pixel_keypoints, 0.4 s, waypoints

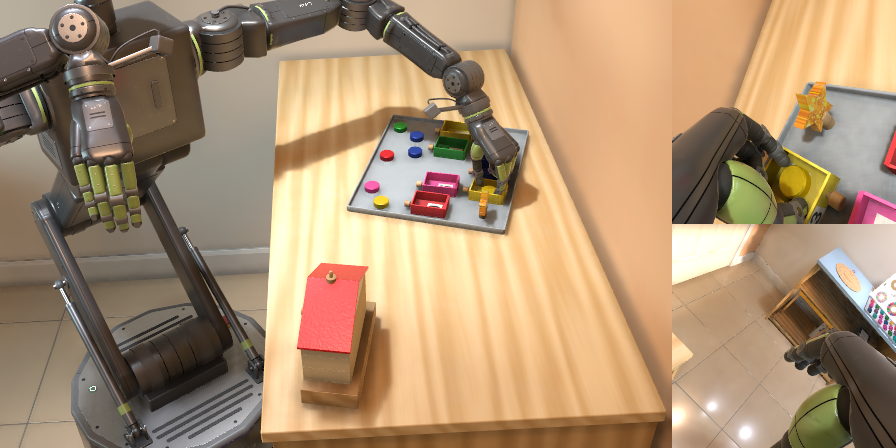R -285 -39 1123, 4 79 61, 28 58 -77, 96, tips 15 -12 123, 21 106 124, 4 106 125, -13 107 122, -28 104 102. L 312 -78 1675, 4 79 61, -60 -46 65, 20, tips 15 -22 124, 16 -70 125, 7 -44 66, -10 -42 59, -22 -41 53. Base. Camera 1000, -4 -79 -61

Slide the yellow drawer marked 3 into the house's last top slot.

L642350492640415497656434487t500511500i500488500m500500507r500500504l501502504 B500500500
